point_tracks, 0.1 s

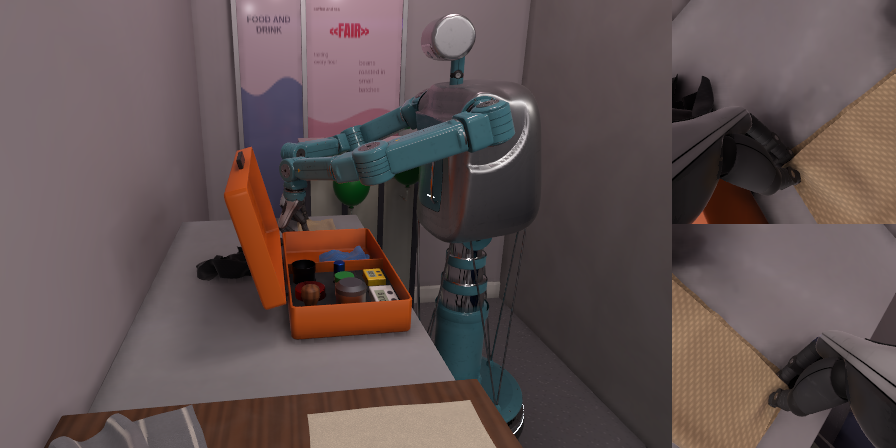R -111 -21 1706, 57 76 30, -81 58 7, 0, tips 14 41 125, 22 53 126, 4 53 125. L -95 45 1503, 56 74 36, 81 -58 -7, 0, tips 14 -38 125, 22 -51 126, 4 -50 125. Base. Camera 1340, 0 -95 -31
0: (281.3, 189.3, 1.670)
1: (304.9, 215.1, 1.705)
2: (300.2, 218.5, 1.706)
3: (0.014, 0.041, 0.125)
4: (0.022, 0.053, 0.126)
5: (0.004, 0.053, 0.125)
10: (279.8, 207.9, 1.460)
11: (306.3, 236.0, 1.503)
12: (301.0, 239.8, 1.504)
13: (0.014, -0.038, 0.125)
14: (0.022, -0.051, 0.126)
15: (0.004, -0.050, 0.125)
base: (0.000, 0.000, 0.000)

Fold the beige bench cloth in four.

0: (280.4, 188.8, 1.669)
1: (306.8, 212.5, 1.704)
2: (296.5, 219.9, 1.707)
3: (0.015, 0.026, 0.125)
4: (0.021, 0.065, 0.125)
5: (0.004, 0.067, 0.125)
10: (278.7, 207.6, 1.459)
11: (308.4, 233.5, 1.501)
12: (296.9, 241.8, 1.504)
13: (0.015, -0.026, 0.125)
14: (0.021, -0.068, 0.126)
15: (0.004, -0.067, 0.126)
